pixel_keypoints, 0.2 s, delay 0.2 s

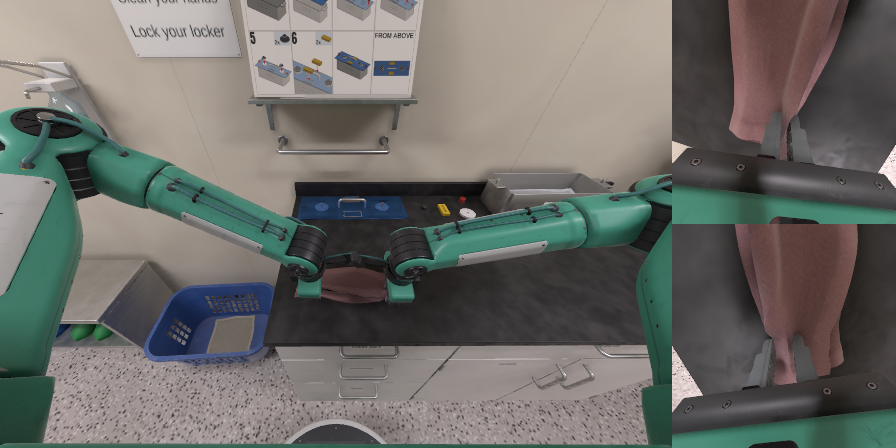R 138 178 580, 0 61 79, 1 -79 61, 21. L -55 165 584, 0 56 83, -1 83 -56, 8. Base. Head 0 41. Camera 538, 0 -75 -66

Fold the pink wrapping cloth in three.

R562573502552612507551593499 L474565500478599504478587497 B500500500
